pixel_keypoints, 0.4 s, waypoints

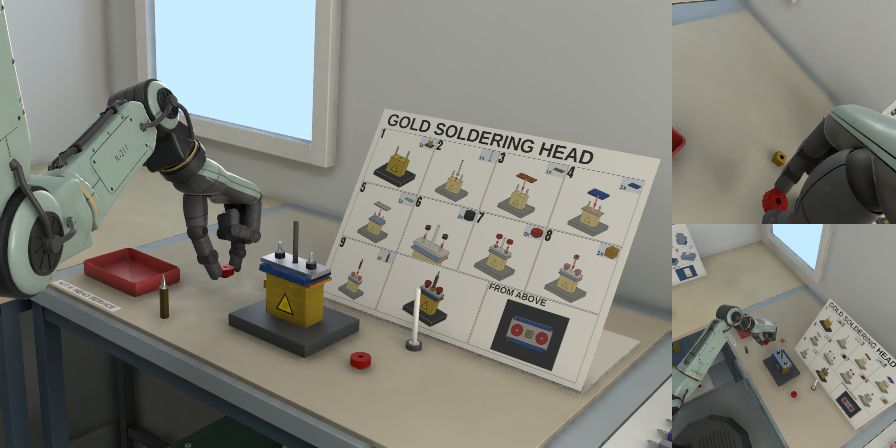R -158 56 1204, 8 97 22, 64 -22 74, 9, tips 20 37 148, 21 76 150, 8 54 76, -13 52 68. Camera 1360, 4 -95 -32

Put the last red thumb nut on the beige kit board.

R376474515380596518390591512t501516496i501485496m500500500r500500500
